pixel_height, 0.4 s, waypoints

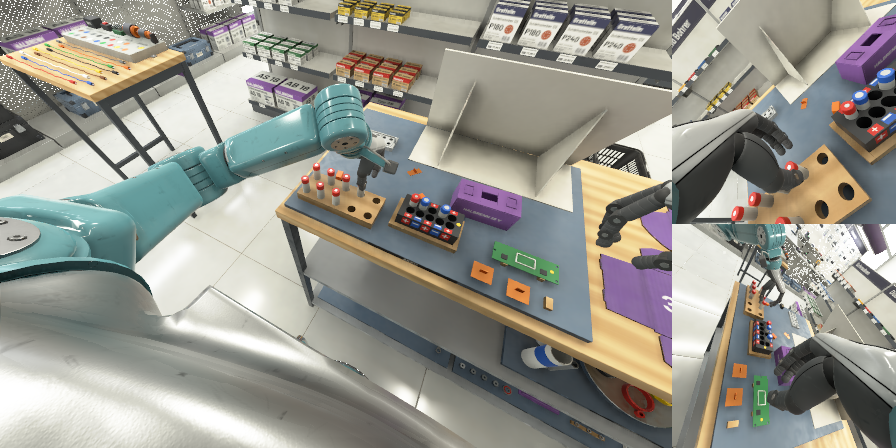R 375 266 148, 0 100 0, -45 0 89, 22, tips 15 28 124, 24 66 126, 7 65 125. L 71 383 393, 1 100 0, -47 1 -88, 34, tips 16 -22 125, 24 -71 126, 7 -72 126. Base. Camera 477, 0 82 57, 100 0 0

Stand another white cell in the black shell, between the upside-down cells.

R628247210500500500499t500499500i500500500m500500500 L361181077500500500500t500500500i500500500m500500500 B500500500
